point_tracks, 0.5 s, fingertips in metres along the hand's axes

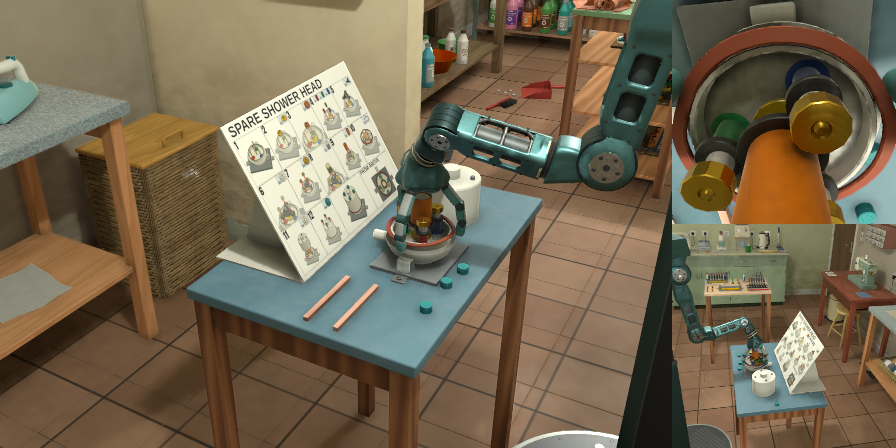R 163 7 1425, 3 88 48, 41 43 -80, 129, tips 0 -74 153, 64 37 153, -62 36 153. Base. Camera 766, -2 -88 -48
0: (421.8, 170.1, 1.367)
1: (401.1, 210.7, 1.485)
2: (440.2, 244.5, 1.365)
3 thumb: (0.000, -0.074, 0.153)
4 index: (0.064, 0.037, 0.153)
5 middle: (-0.062, 0.036, 0.153)
base: (0.000, 0.000, 0.000)

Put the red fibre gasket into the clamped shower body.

0: (422.0, 174.3, 1.371)
1: (401.6, 214.6, 1.488)
2: (440.0, 248.2, 1.370)
3 thumb: (0.000, -0.073, 0.153)
4 index: (0.063, 0.036, 0.153)
5 middle: (-0.060, 0.035, 0.153)
